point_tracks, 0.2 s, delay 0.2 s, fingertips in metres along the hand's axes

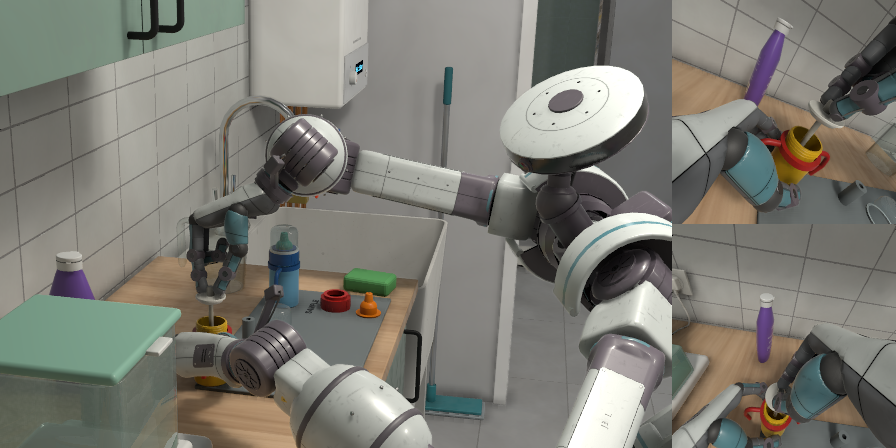R -198 91 1522, -14 99 -8, -93 -11 36, 1, tips 22 41 153, 25 70 156, 9 55 83. L -201 217 1548, 3 25 97, 100 2 -4, 52, tips 22 -21 153, 30 -93 154, 6 -94 154. Base. Camera 712, 2 -96 -29
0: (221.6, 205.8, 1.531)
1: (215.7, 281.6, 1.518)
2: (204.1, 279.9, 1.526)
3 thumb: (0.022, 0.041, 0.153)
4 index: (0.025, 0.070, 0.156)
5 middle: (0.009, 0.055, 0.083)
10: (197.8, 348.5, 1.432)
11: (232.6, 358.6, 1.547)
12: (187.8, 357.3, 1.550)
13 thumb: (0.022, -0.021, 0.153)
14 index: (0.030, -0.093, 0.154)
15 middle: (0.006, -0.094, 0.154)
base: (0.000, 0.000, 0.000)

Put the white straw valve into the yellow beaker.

0: (221.8, 224.6, 1.540)
1: (215.8, 300.0, 1.527)
2: (204.8, 298.3, 1.534)
3 thumb: (0.024, 0.046, 0.152)
4 index: (0.025, 0.066, 0.154)
10: (197.6, 349.3, 1.433)
11: (227.9, 359.2, 1.548)
12: (192.3, 358.2, 1.550)
13 thumb: (0.022, -0.029, 0.152)
14 index: (0.030, -0.088, 0.154)
15 middle: (0.006, -0.089, 0.154)
